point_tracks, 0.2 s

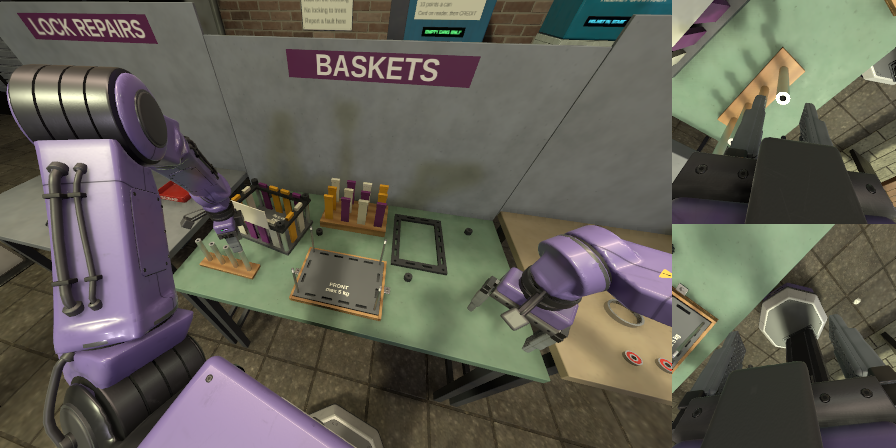R 326 195 444, 0 70 71, 68 52 -52, 94. L -313 59 708, 0 70 71, 32 67 -67, 40. Base. Camera 1505, 0 -71 -71
0: (539.0, 291.9, 0.358)
1: (471.2, 301.1, 0.473)
2: (532.4, 344.5, 0.414)
10: (222.2, 213.8, 0.623)
11: (236.2, 248.7, 0.688)
12: (235.7, 234.9, 0.728)
base: (0.000, 0.000, 0.000)

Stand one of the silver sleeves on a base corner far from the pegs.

0: (538.6, 291.6, 0.359)
1: (471.0, 300.9, 0.473)
2: (532.2, 344.2, 0.414)
10: (222.6, 213.6, 0.624)
11: (236.3, 248.5, 0.689)
12: (235.8, 234.8, 0.729)
